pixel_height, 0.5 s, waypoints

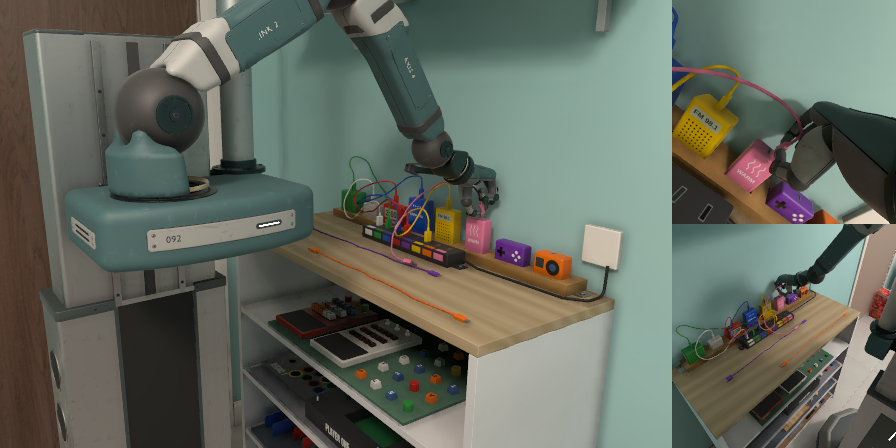R 315 268 1193, 29 93 24, 76 -37 53, 2, tips 19 34 107, 18 57 108, 7 45 63. Base. Camera 376, 0 24 97, 100 -1 0

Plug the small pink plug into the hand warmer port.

R481211108501500501498t503525483i506477482m500500501 B500500500
